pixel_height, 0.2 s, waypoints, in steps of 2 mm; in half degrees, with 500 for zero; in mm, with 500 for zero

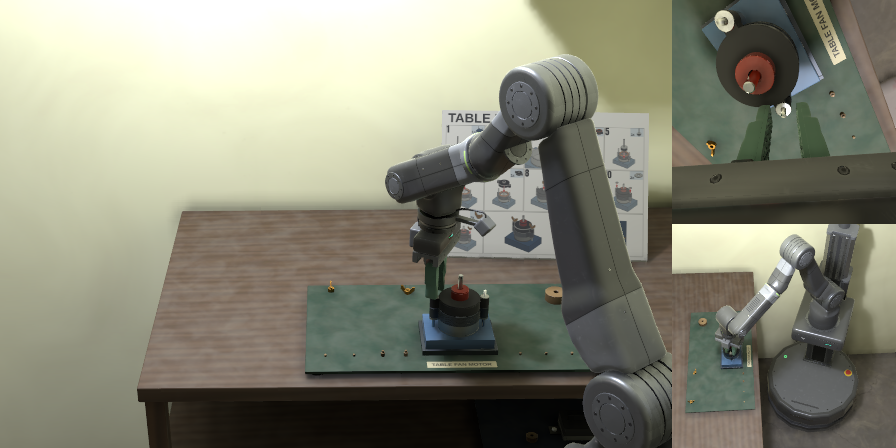R 167 992 1675, 0 100 0, -43 0 -90, 22. Camera 1965, 0 46 89, 100 0 0

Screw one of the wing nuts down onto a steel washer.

R434277494499500500500
